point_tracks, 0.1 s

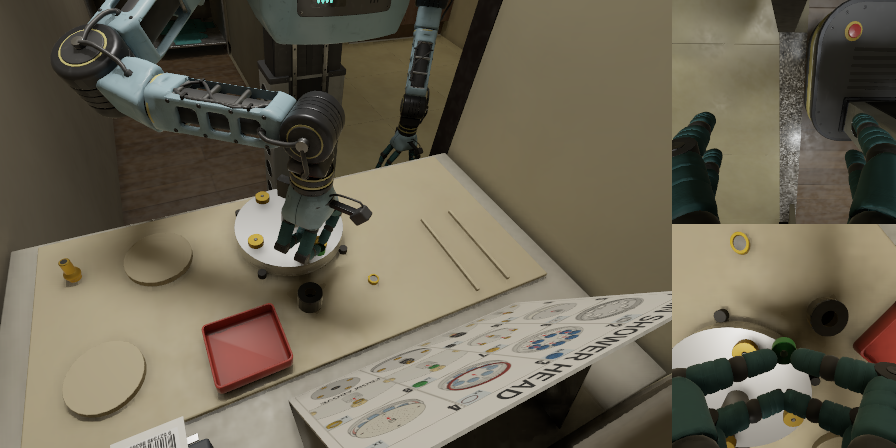R -44 37 614, -7 70 71, -45 62 -65, 9, tips 19 -12 108, 19 13 109, -19 5 108, -19 -6 108. L 210 -198 1282, -8 68 73, -91 25 -33, 112, tips 19 66 131, 19 -66 131, -19 -66 131, -19 66 131. Base. Camera 1358, 8 -68 -73
0: (310.2, 189.7, 0.528)
1: (312.5, 240.1, 0.623)
2: (303.7, 251.7, 0.604)
3: (0.019, -0.012, 0.108)
4: (0.019, 0.013, 0.109)
5: (-0.019, 0.005, 0.108)
6: (-0.019, -0.006, 0.108)
10: (404.7, 134.4, 1.194)
11: (380.2, 168.4, 1.260)
12: (413.3, 160.7, 1.304)
13: (0.019, 0.066, 0.131)
14: (0.019, -0.066, 0.131)
15: (-0.019, -0.066, 0.131)
16: (-0.019, 0.066, 0.131)
base: (0.000, 0.000, 0.000)

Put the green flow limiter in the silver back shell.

0: (290.1, 162.4, 0.562)
1: (293.8, 214.7, 0.655)
2: (287.5, 221.8, 0.643)
3: (0.019, -0.006, 0.104)
4: (0.019, 0.003, 0.102)
5: (-0.019, -0.003, 0.102)
6: (-0.019, 0.003, 0.102)
10: (404.7, 134.4, 1.194)
11: (380.2, 168.4, 1.260)
12: (413.4, 160.7, 1.304)
